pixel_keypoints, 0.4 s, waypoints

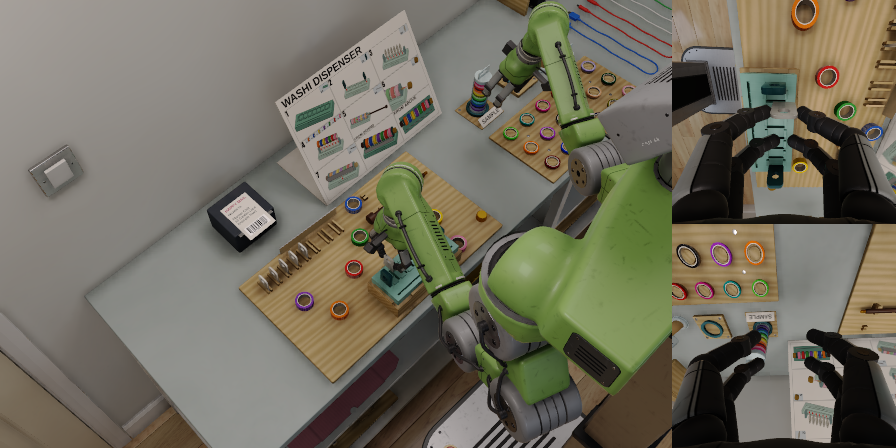R 392 -314 1664, -14 35 93, -73 59 -34, 50, tips 18 -33 147, 18 33 147, -18 33 147, -18 -33 147. L 128 64 1524, 4 53 85, -68 -61 41, 26, tips 18 20 146, 18 -21 146, -18 -12 144, -18 12 144. Base. Camera 1462, -5 -53 -84

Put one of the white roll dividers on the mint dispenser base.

R685257500676287501654312500t500500500i500500500m500501500r500499500 L565509508558545505569559509t500498499i500504499m500495502r500505502 B500500500
